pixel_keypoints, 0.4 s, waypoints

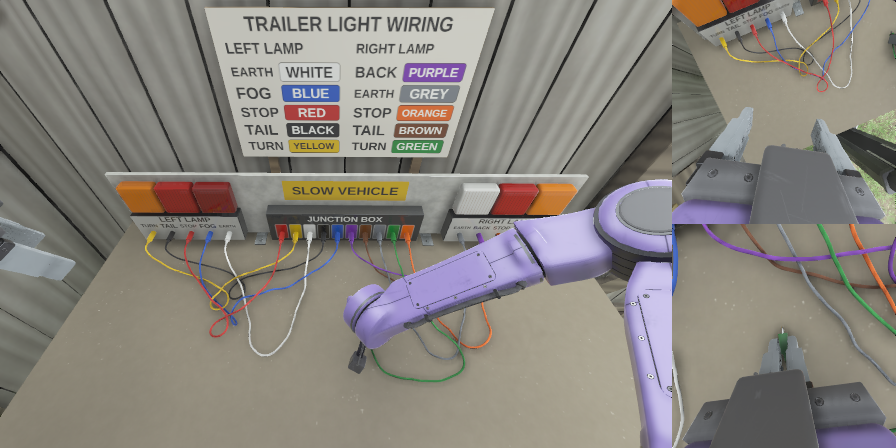R 75 191 652, 8 24 97, 99 12 -11, 11. L -403 40 403, 20 41 89, 84 40 -38, 80. Base. Head 0 46. Camera 624, 0 -69 -72

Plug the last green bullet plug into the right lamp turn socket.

R555599426543599439553602441 L109484501 B500500500
